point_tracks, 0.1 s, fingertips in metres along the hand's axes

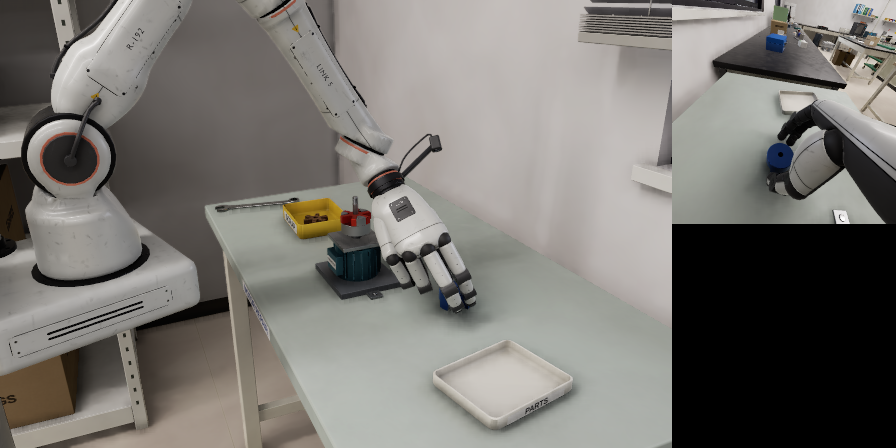R 198 107 1007, 45 82 36, 11 34 -93, 66, tips 21 23 177, 34 110 178, 9 111 178, -14 57 93, -31 56 84. Camera 1314, -4 -93 -37
0: (424.0, 228.4, 0.964)
1: (444.5, 275.2, 1.047)
2: (459.6, 297.8, 0.967)
3 thumb: (0.021, 0.023, 0.177)
4 index: (0.034, 0.110, 0.178)
5 middle: (0.009, 0.111, 0.178)
6 ring: (-0.014, 0.057, 0.093)
7 little: (-0.031, 0.056, 0.084)

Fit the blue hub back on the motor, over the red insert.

0: (424.3, 230.0, 0.966)
1: (444.7, 276.6, 1.049)
2: (459.8, 299.2, 0.969)
5 middle: (0.009, 0.111, 0.177)
6 ring: (-0.014, 0.057, 0.094)
7 little: (-0.030, 0.056, 0.085)
